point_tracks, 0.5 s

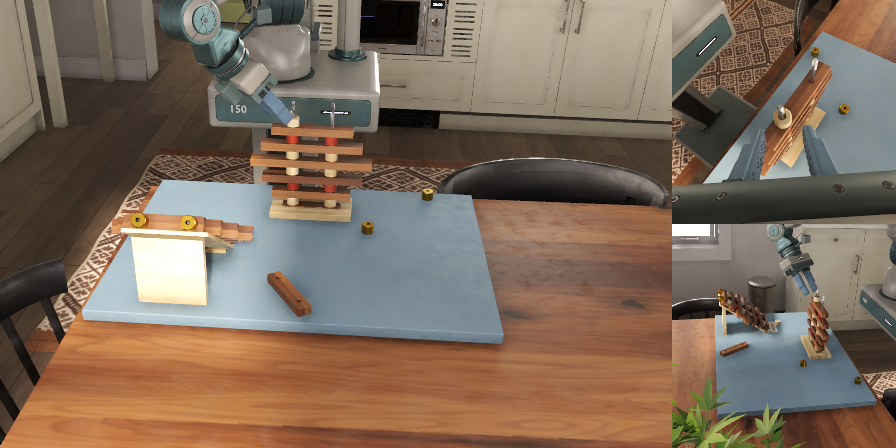R -98 -188 1226, 51 50 70, 58 40 -71, 38. Camera 1402, 3 -88 -48
0: (232.3, 63.8, 1.143)
1: (267.3, 105.6, 1.247)
2: (285.4, 115.8, 1.206)

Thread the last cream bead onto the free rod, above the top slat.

0: (215.2, 81.3, 1.138)
1: (231.2, 129.4, 1.245)
2: (256.8, 137.7, 1.215)
